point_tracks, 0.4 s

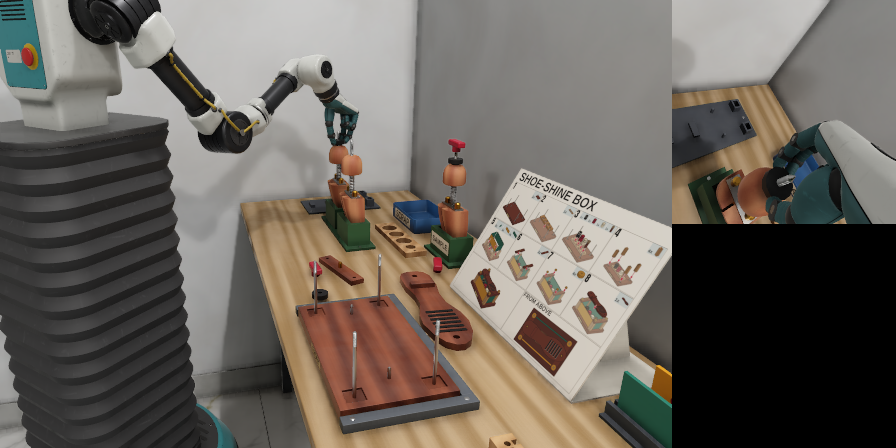R 7 -241 1539, -1 94 34, 68 -24 70, 27, tips 14 26 124, 24 68 125, 7 68 125, -10 41 57, -21 40 52. Base. Camera 536, -1 -94 -33
0: (337.9, 95.2, 1.499)
1: (332.0, 139.5, 1.523)
2: (343.1, 137.2, 1.556)
3: (0.014, 0.026, 0.124)
4: (0.024, 0.068, 0.125)
5: (0.007, 0.068, 0.125)
6: (-0.010, 0.041, 0.057)
7: (-0.021, 0.040, 0.052)
base: (0.000, 0.000, 0.000)

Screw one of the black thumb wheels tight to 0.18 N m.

0: (337.7, 95.6, 1.500)
1: (331.8, 138.6, 1.541)
2: (343.2, 138.8, 1.539)
3: (0.018, 0.046, 0.118)
4: (0.022, 0.056, 0.123)
5: (0.006, 0.059, 0.122)
6: (-0.011, 0.042, 0.057)
7: (-0.021, 0.041, 0.051)
